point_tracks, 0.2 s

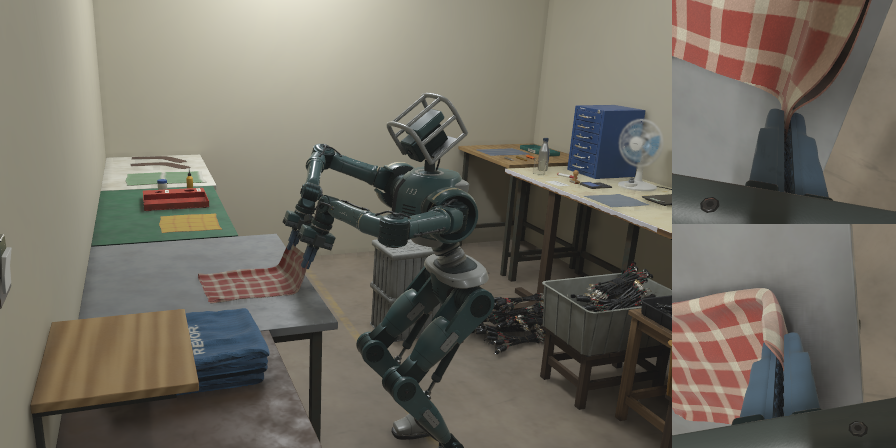R -158 81 2275, -34 92 17, 89 26 38, 3. L -98 132 2101, -37 92 16, 88 29 37, 3. Base. Camera 1639, 2 -96 -29
0: (301.6, 214.6, 2.254)
1: (287.4, 245.1, 2.271)
2: (293.4, 246.7, 2.280)
10: (318.2, 229.8, 2.082)
11: (308.1, 264.2, 2.106)
12: (301.8, 262.4, 2.097)
base: (0.000, 0.000, 0.000)

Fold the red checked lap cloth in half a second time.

0: (300.9, 214.2, 2.253)
1: (287.3, 245.0, 2.270)
2: (292.9, 246.4, 2.278)
10: (317.6, 229.3, 2.081)
11: (307.6, 263.7, 2.104)
12: (302.0, 262.2, 2.097)
